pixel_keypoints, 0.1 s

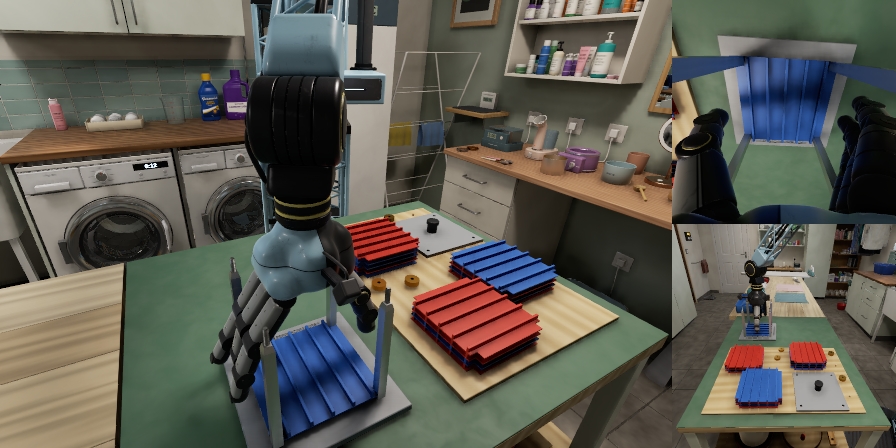R -37 151 458, -1 90 44, -89 20 -42, 152, tips 0 -89 176, 30 97 175, 0 87 178, -30 106 172. Base. Camera 413, 1 -90 -44

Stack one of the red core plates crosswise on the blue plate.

R466478426529584440399646430t500497500i500519489m500504500r500509494 B500500500
